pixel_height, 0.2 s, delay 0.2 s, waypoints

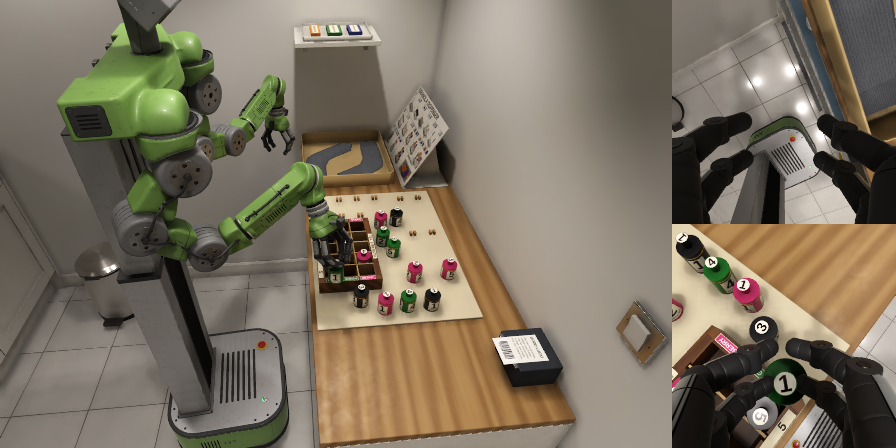R 10 829 846, 36 86 -35, -70 0 -72, 5, tips 18 -12 145, 18 9 144, -18 17 146, -18 -16 146. L -230 854 1527, 0 100 -1, 93 0 -37, 54, tips 18 35 147, 18 -35 146, -18 -35 146, -18 35 147. Base. Camera 992, 0 63 77, 100 0 0

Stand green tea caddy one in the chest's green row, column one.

R342232183500493500501t500500500i500500500m500493498r500507498 L278147137501500499501t500499500i500500500m500500499r500499498 B500500500
